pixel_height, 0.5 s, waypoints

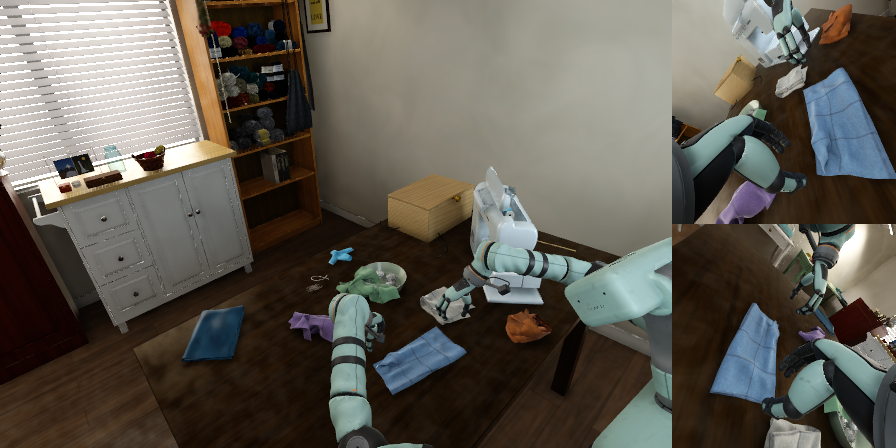R 273 742 799, 0 100 0, -100 0 -9, 40, tips 12 13 104, 17 66 105, 3 65 105. L 41 742 719, 0 100 -1, -49 -1 -87, 40, tips 12 -13 105, 18 -65 105, 4 -66 105. Base. Camera 845, -4 47 88, 100 8 0

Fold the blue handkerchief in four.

R428353051499450500501t500500500i500500500m500500500 L408336051500557500501t500500500i500500500m500500500 B500500500
